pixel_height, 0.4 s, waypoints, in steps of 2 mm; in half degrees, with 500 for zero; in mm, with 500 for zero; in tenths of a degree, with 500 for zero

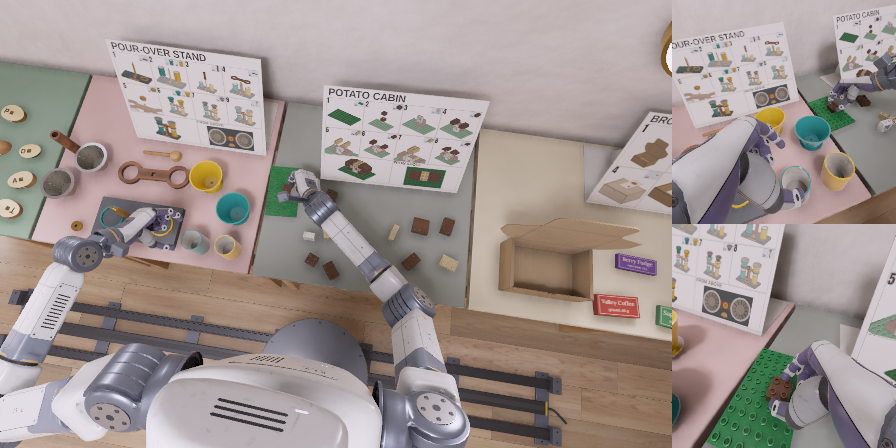R -141 1078 405, -53 85 5, 8 -2 100, 14, tips 16 27 124, 15 67 125, 6 45 63, -10 43 56, -22 41 51. L -412 943 237, 49 87 -8, -15 0 -99, 40, tips 15 -9 124, 16 -85 125, 6 -44 74, -10 -40 66, -21 -39 60. Base. Camera 1904, 0 96 27, 100 0 0

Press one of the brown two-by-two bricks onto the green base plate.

R288188412499500499486t500507498i501493498m500500500r500500500l501499501 L173231480500500500489t500496500i500504500m500501500r500500501l500500500 B500500500
